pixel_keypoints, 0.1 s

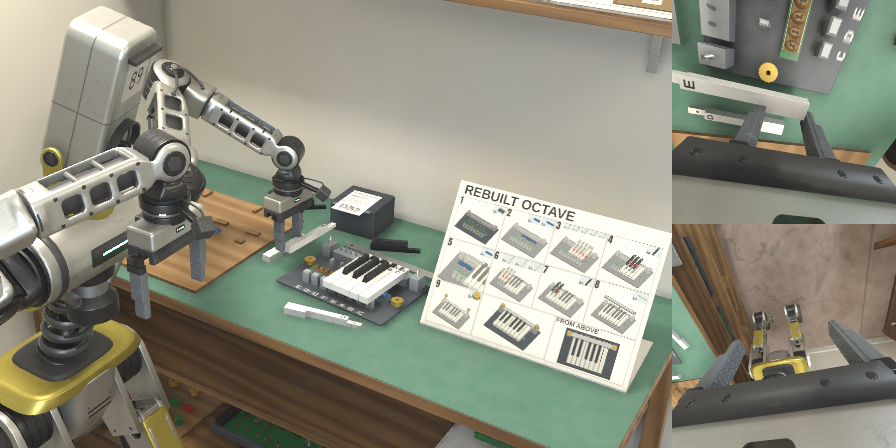R -236 95 1321, -2 89 46, -51 38 -77, 110. L -105 37 2037, -2 89 45, -60 35 -72, 46. Base. Camera 1033, 2 -89 -46

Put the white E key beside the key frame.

R330485500 L447462512439540514455527510 B500500500
